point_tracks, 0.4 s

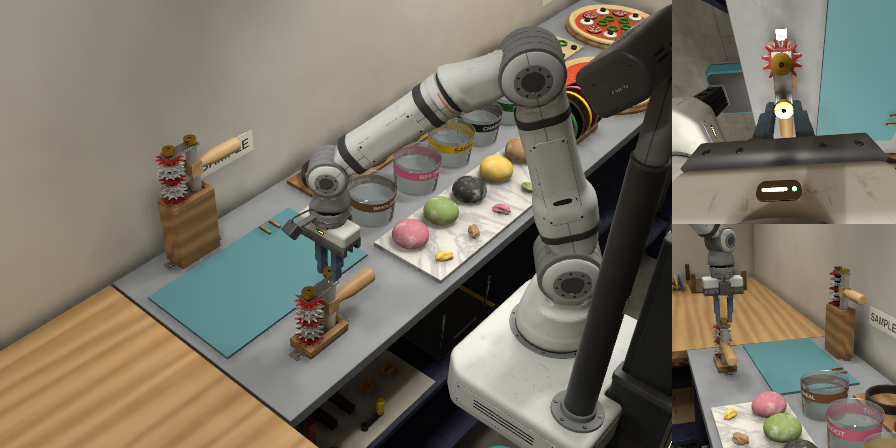R -12 85 1536, 0 78 62, -75 -41 52, 23. Base. Camera 1190, 0 -78 -63
0: (328.0, 218.1, 1.461)
1: (337.1, 274.0, 1.525)
2: (319.7, 263.7, 1.547)
base: (0.000, 0.000, 0.000)

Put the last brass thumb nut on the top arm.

0: (327.3, 221.7, 1.466)
1: (334.8, 276.3, 1.532)
2: (320.7, 267.8, 1.550)
